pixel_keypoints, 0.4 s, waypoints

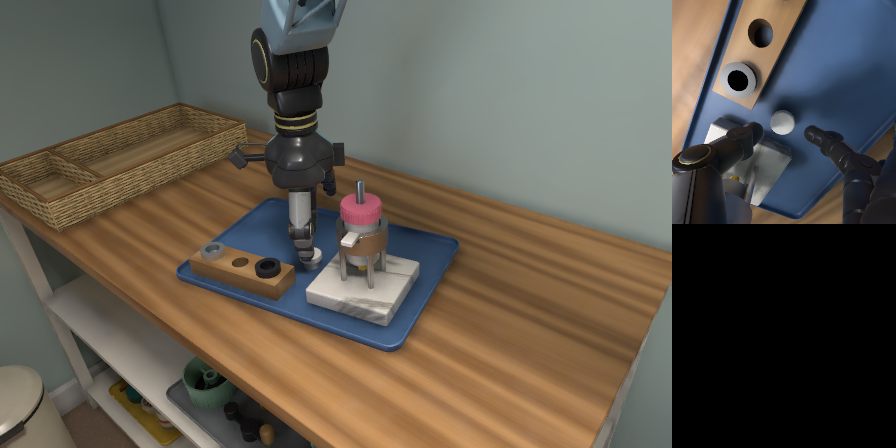R -45 16 814, 6 85 53, 5 -53 84, 49, tips 0 -37 176, 30 124 157, 0 35 178, -30 125 157. Base. Camera 504, -6 -85 -53

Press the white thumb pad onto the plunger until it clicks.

R467421506472541503476503508t500500501i500500500m500500500r500500500
